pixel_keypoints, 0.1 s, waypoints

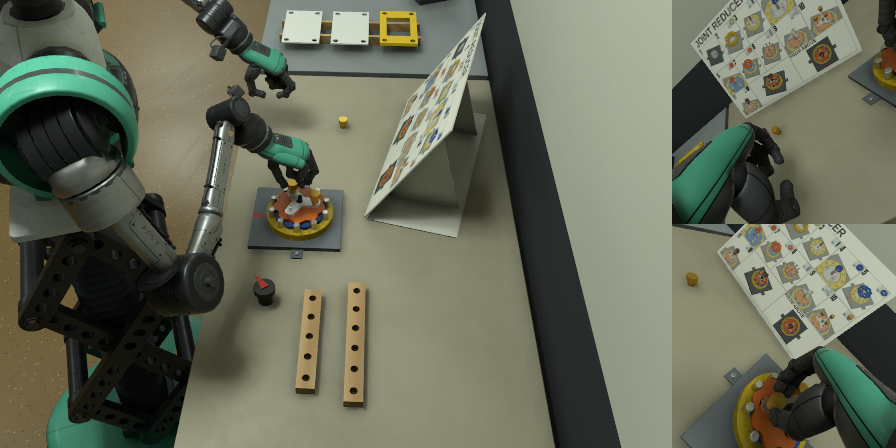R -86 -86 1433, 3 69 73, 98 -15 11, 18, tips 14 29 125, 24 61 125, 6 62 124, -9 41 57, -22 42 51. L -144 -280 1599, 1 70 72, -100 -3 3, 11, tips 17 -28 106, 17 -66 108, 6 -44 74, -10 -40 66, -21 -39 59. Base. Camera 1051, 0 -70 -72

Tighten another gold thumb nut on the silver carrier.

R452365501445437500467432500t500498499i500505500m500504500r500500500l500500500 L431242500428312500442312500t501500500i500500501m500500499r500500500l500500500 B500500501
